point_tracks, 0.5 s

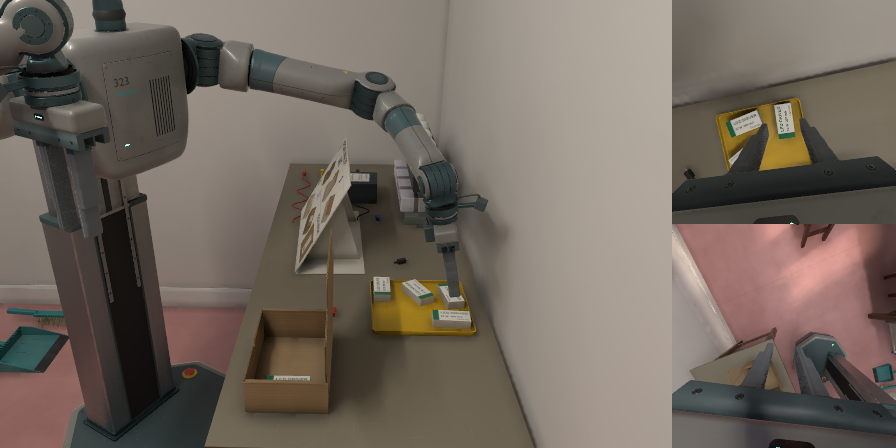R -346 -1 792, 0 90 43, -85 -22 48, 40. L 270 137 1349, 21 89 41, -9 43 -90, 58. Base. Camera 817, 0 -90 -43
0: (61.0, 136.2, 0.741)
1: (93.4, 227.1, 0.778)
2: (64.9, 217.3, 0.806)
10: (445.2, 236.7, 1.300)
11: (453.6, 291.7, 1.314)
12: (450.6, 274.0, 1.384)
base: (0.000, 0.000, 0.000)

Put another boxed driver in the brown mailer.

0: (61.1, 136.4, 0.741)
1: (93.4, 227.2, 0.778)
2: (65.0, 217.4, 0.806)
10: (443.6, 271.3, 1.338)
11: (451.8, 324.3, 1.351)
12: (448.9, 305.5, 1.421)
